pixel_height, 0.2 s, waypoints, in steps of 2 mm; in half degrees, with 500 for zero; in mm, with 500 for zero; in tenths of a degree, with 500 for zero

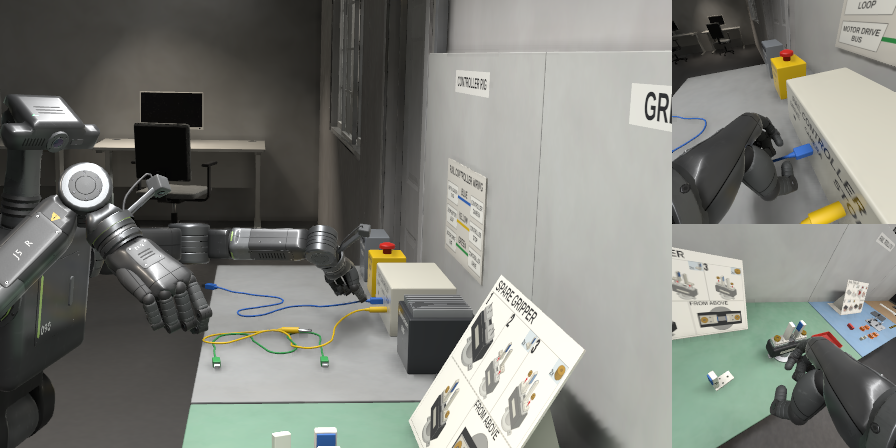R -189 360 1199, 24 95 19, 74 -5 -68, 14, tips 17 26 106, 17 68 108, 6 43 75, -10 40 66, -21 39 60. L 79 570 2211, 51 85 9, 10 5 -99, 14, tips 17 -26 106, 17 -67 108, 7 -44 74, -10 -40 66, -21 -40 59. Base. Camera 1484, 0 17 98, 100 -2 0

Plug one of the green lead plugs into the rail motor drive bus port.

R184332562500500500501t500500500i500500500m500500500r500500500l500500499 L352288470501505501501t500500500i500500500m500500500r500501500l500501501 B500500500
